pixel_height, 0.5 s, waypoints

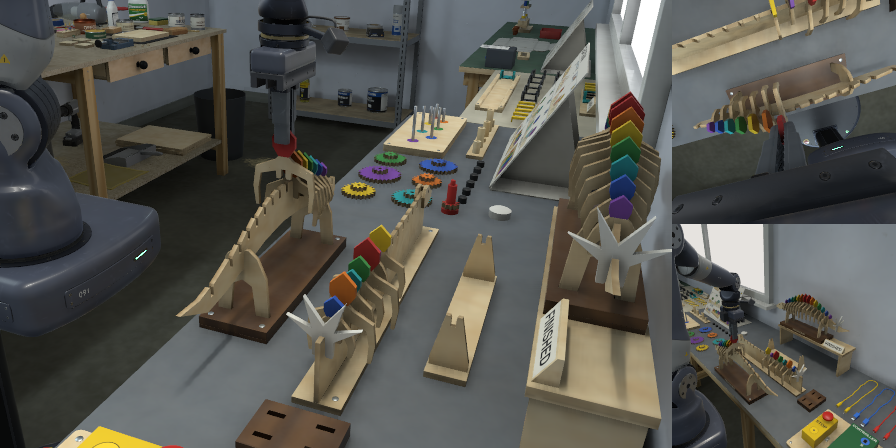R -63 260 864, 0 100 0, -34 0 -94, 5. Base. Camera 491, 2 42 91, 100 -4 0

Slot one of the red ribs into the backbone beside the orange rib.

R284152204500500500495 B500500500
